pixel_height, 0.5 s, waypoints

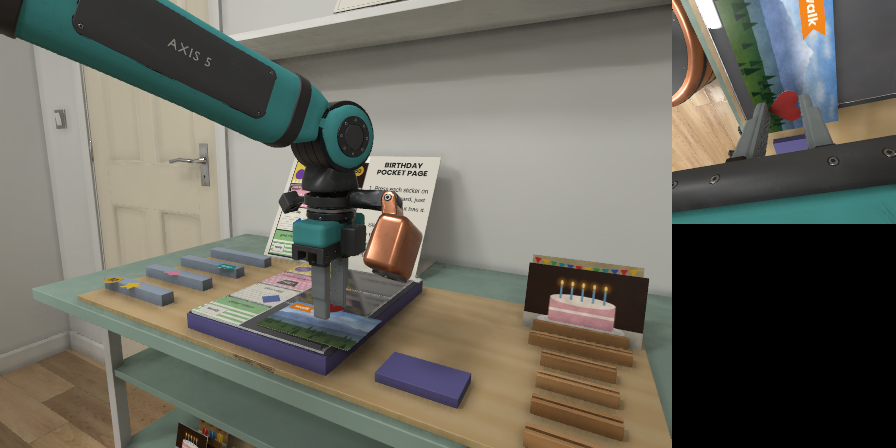R -7 211 519, -1 100 1, 51 0 86, 33. Camera 288, 0 19 98, 100 0 0

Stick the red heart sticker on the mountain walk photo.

R340321061499501500497
